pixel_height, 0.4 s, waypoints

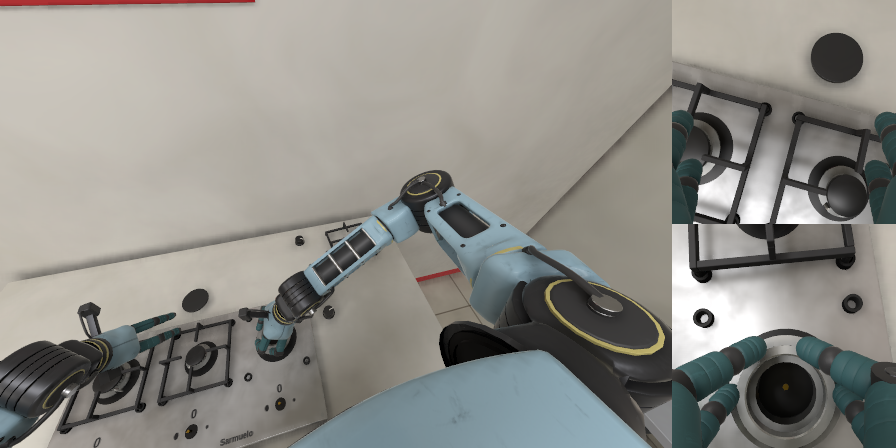R -174 605 177, -49 87 -8, -16 0 99, 18, tips 19 -18 129, 19 15 128, -19 41 131, -19 -39 131. L -433 537 146, -24 87 44, 87 0 49, 112, tips 19 66 131, 19 -66 131, -19 -66 131, -19 66 131. Base. Camera 671, 0 74 67, 100 0 0

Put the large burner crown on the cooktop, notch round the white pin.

R266333062500500500499t500500500i500500500m500485499r500515498 L138338134500500500500i500500500m500500500r500500500 B500500500
